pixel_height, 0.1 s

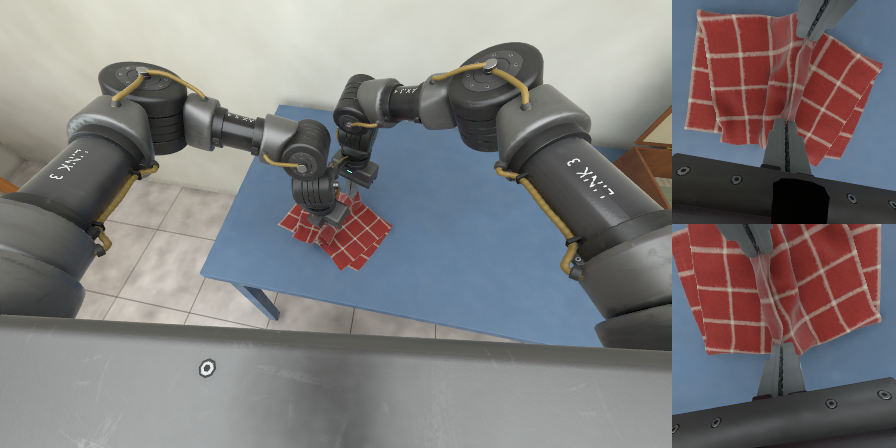R 44 613 455, -2 100 -3, -85 0 53, 2. L -16 613 363, 12 97 20, 85 0 -53, 2. Base. Head 3 60. Camera 696, 0 87 50, 100 0 0

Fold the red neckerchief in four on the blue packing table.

R351193076500500500498 L329221075500500500499 B500500500
